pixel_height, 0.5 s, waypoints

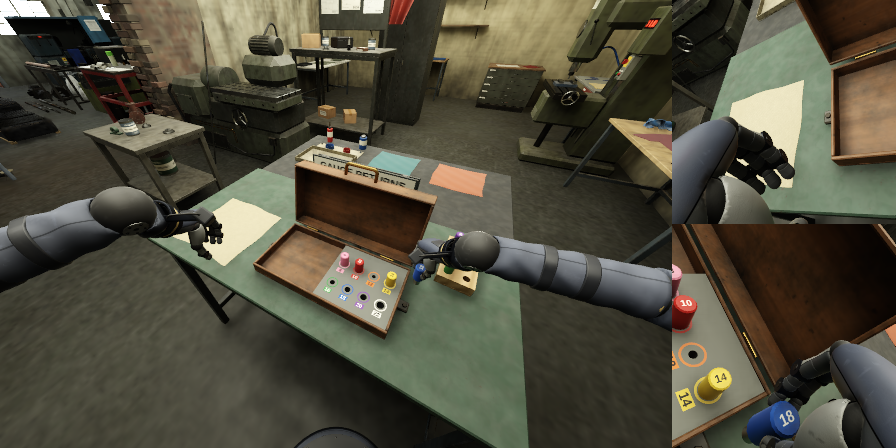R 234 506 374, 0 100 0, -8 0 100, 22, tips 15 28 125, 24 65 126, 6 64 125, -10 42 56, -22 41 51. L -301 406 368, 0 100 0, 0 0 -100, 34, tips 15 -22 124, 21 -72 125, 4 -71 125, -13 -73 122, -28 -74 109. Base. Head 0 42. Camera 680, 0 67 74, 100 0 0

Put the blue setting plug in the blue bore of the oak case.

R359265166500500500485t502521493i498489497m500492497r500500500l500500500 L211246274t500500500m500500500r500500500l500500500 B500500500 E501500
